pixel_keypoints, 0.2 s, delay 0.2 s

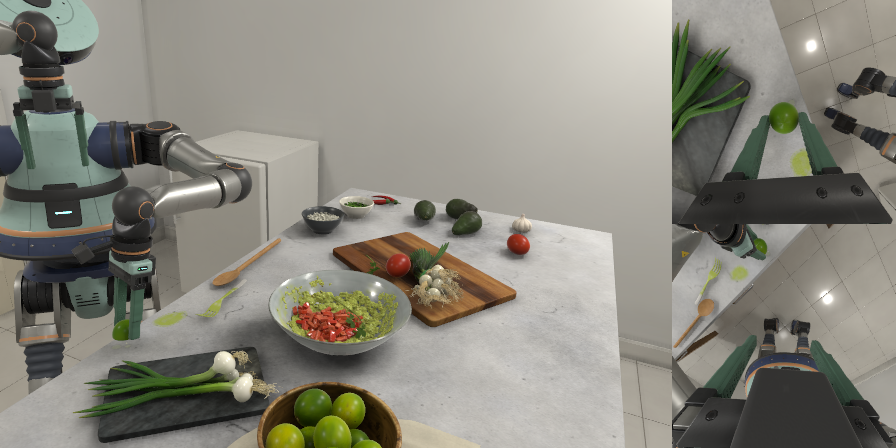R -525 -120 961, -3 93 37, -94 10 -32, 80. L -383 187 930, -15 96 25, -75 -28 60, 43. Camera 575, 3 -93 -37

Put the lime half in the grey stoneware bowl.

R212308500 L290509472280597470294613475
